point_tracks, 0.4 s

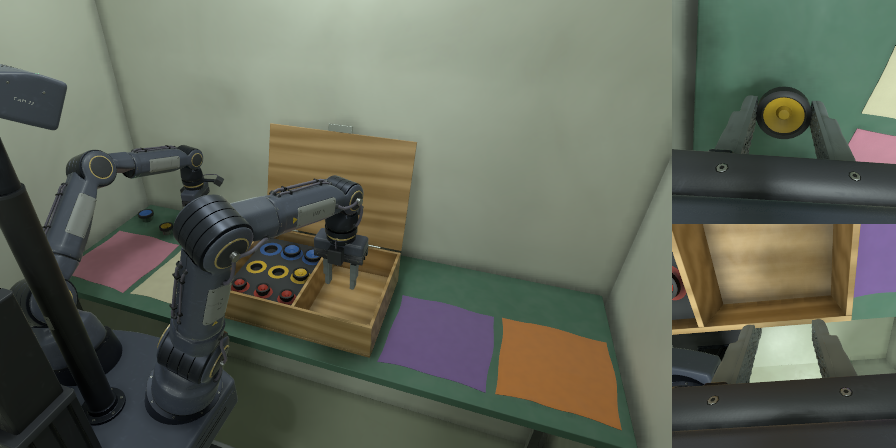R 11 129 1011, 0 84 54, 94 18 -28, 48. L -463 -21 1500, 0 84 54, -16 53 -83, 45. Base. Camera 846, 0 -84 -54
0: (340.2, 236.2, 0.946)
1: (326.0, 276.1, 1.020)
2: (353.8, 282.5, 1.001)
10: (193.3, 185.5, 1.435)
11: (195.3, 221.8, 1.473)
12: (203.3, 211.9, 1.527)
base: (0.000, 0.000, 0.000)

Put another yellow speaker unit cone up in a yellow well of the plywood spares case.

10: (198.5, 176.6, 1.369)
11: (201.8, 214.4, 1.408)
12: (207.4, 205.0, 1.458)
